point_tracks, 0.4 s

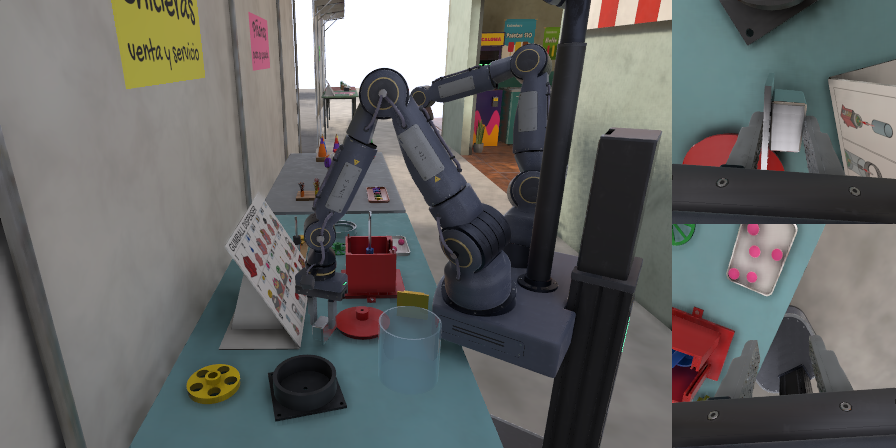R 272 -179 1478, 2 94 35, 88 -18 43, 45. L -31 225 1060, 2 94 34, -93 -11 35, 34. Base. Camera 641, -2 -94 -34
0: (420.6, 130.2, 1.436)
1: (410.8, 168.9, 1.464)
2: (426.9, 166.4, 1.492)
10: (320.1, 273.3, 1.020)
11: (311.2, 317.8, 1.070)
12: (332.7, 322.0, 1.051)
base: (0.000, 0.000, 0.000)

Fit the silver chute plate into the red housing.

0: (420.7, 130.2, 1.436)
1: (410.9, 168.8, 1.464)
2: (426.9, 166.4, 1.492)
10: (336.9, 254.1, 1.019)
11: (334.5, 300.2, 1.066)
12: (341.3, 302.8, 1.054)
